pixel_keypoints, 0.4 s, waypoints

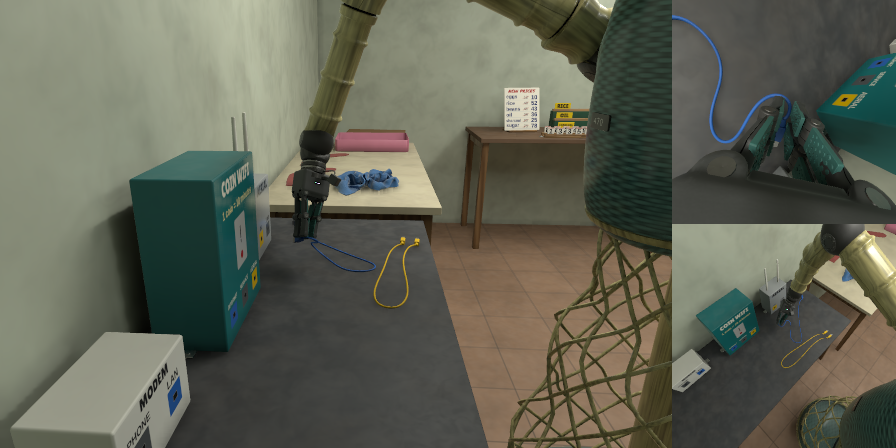R -75 17 1172, -11 98 -18, -78 -20 -59, 12. Base. Camera 502, 0 -95 -33

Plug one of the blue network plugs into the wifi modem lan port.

R476470399469545364462539368
